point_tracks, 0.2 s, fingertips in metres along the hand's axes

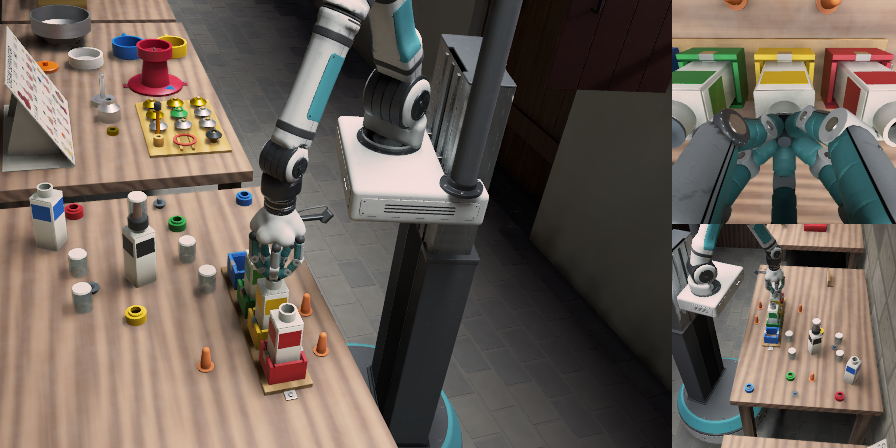R -123 90 1445, -12 82 57, -56 42 -72, 11, tips 0 -14 147, 15 -5 147, 8 11 147, -7 10 148, -12 -4 148. Base. Camera 1093, 11 -82 -56
0: (277.4, 219.0, 1.377)
1: (277.9, 265.0, 1.456)
2: (268.1, 272.2, 1.434)
3 thumb: (0.000, -0.014, 0.147)
4 index: (0.015, -0.005, 0.147)
5 middle: (0.008, 0.011, 0.147)
6 ring: (-0.007, 0.010, 0.148)
7 little: (-0.012, -0.004, 0.148)
base: (0.000, 0.000, 0.000)

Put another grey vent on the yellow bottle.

0: (277.7, 219.1, 1.377)
1: (280.0, 263.6, 1.460)
2: (266.5, 273.7, 1.429)
3 thumb: (0.000, -0.021, 0.146)
4 index: (0.021, -0.007, 0.146)
5 middle: (0.012, 0.017, 0.146)
6 ring: (-0.013, 0.018, 0.147)
7 little: (-0.020, -0.007, 0.147)
